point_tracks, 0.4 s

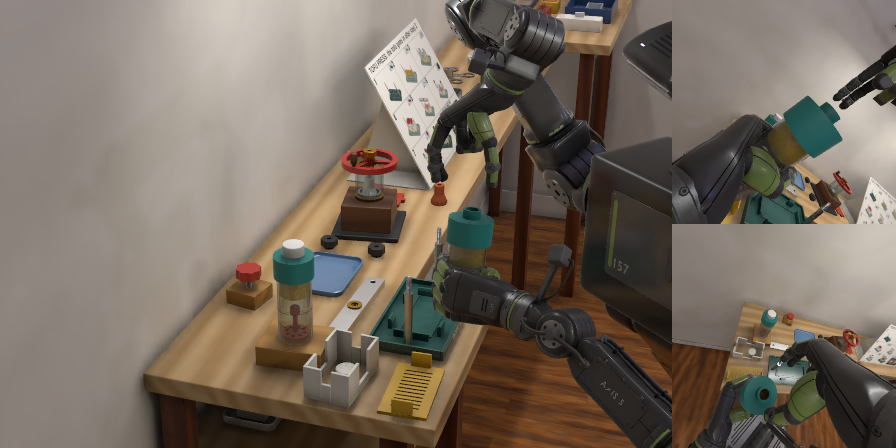R 183 -69 1592, 3 98 21, -74 -12 66, 73, tips 15 2 125, 24 91 126, 7 91 126, -10 40 66, -21 40 59. L 175 57 1657, -17 -35 92, 98 6 20, 9, tips 15 -26 122, 21 -56 124, 5 -42 118, -12 -49 120, -28 -63 108. Base. Camera 978, -1 -90 -43
0: (462.9, 89.7, 1.567)
1: (491.1, 177.2, 1.562)
2: (437.3, 171.4, 1.623)
3: (0.015, 0.002, 0.125)
4: (0.024, 0.091, 0.126)
5: (0.007, 0.091, 0.126)
6: (-0.010, 0.040, 0.066)
7: (-0.021, 0.040, 0.059)
10: (476.2, 294.7, 1.547)
11: (462.6, 261.9, 1.660)
12: (444.0, 260.8, 1.654)
13: (0.015, -0.026, 0.122)
14: (0.021, -0.056, 0.124)
15: (0.005, -0.042, 0.118)
16: (-0.012, -0.049, 0.120)
17: (-0.028, -0.063, 0.108)
base: (0.000, 0.000, 0.000)

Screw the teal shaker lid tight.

0: (416.9, 113.0, 1.583)
1: (455.6, 193.5, 1.605)
2: (393.9, 193.2, 1.639)
6: (-0.010, 0.041, 0.065)
7: (-0.022, 0.040, 0.058)
10: (502.7, 317.7, 1.508)
11: (483.0, 275.0, 1.616)
12: (469.8, 275.3, 1.612)
13: (0.017, -0.059, 0.111)
14: (0.020, -0.043, 0.119)
16: (-0.012, -0.047, 0.119)
17: (-0.027, -0.060, 0.108)
